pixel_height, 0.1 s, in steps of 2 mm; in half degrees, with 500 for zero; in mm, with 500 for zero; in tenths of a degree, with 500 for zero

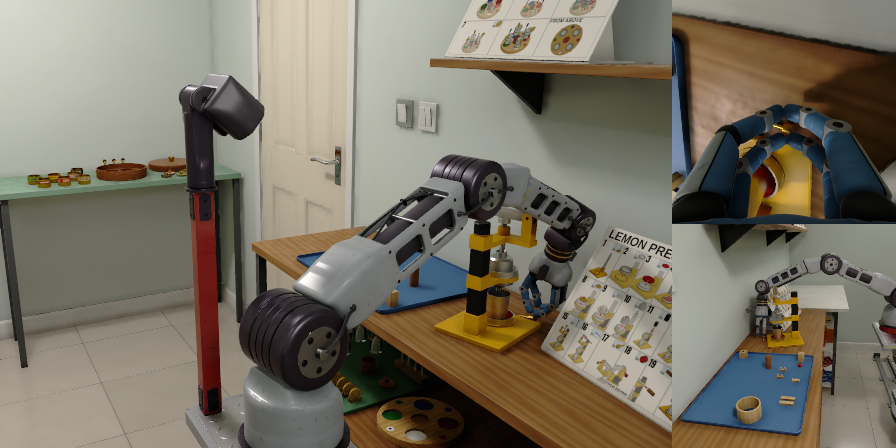R 485 594 1451, -12 95 29, 68 29 -67, 0, tips 18 -6 146, 18 7 146, -18 10 145, -18 -5 145. Base. Camera 1449, 0 26 96, 100 -1 0

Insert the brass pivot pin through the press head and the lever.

R536306428t500501501i500499501m500499502r500499502 B500500500
